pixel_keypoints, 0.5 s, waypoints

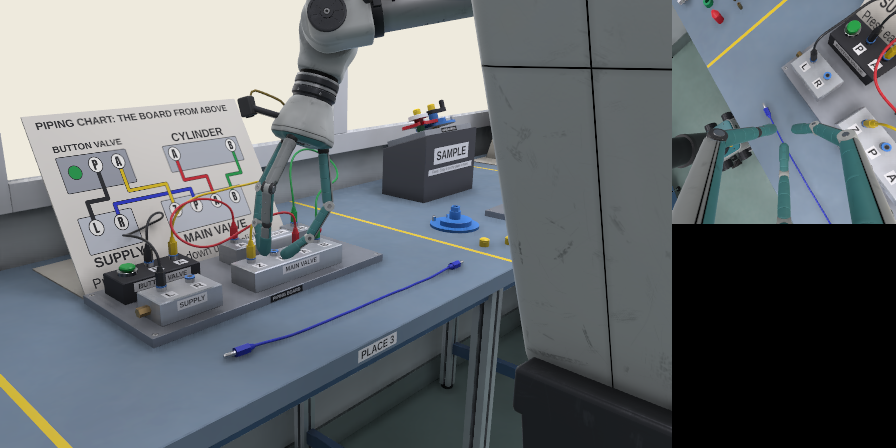R -85 31 826, -27 96 1, 29 7 95, 25, tips 0 -19 200, 16 10 199, -16 10 199. Base. Camera 1187, 1 -96 -29

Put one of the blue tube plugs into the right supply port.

R479514506418611468440638457t500500500i501500500m500500500 B500500500
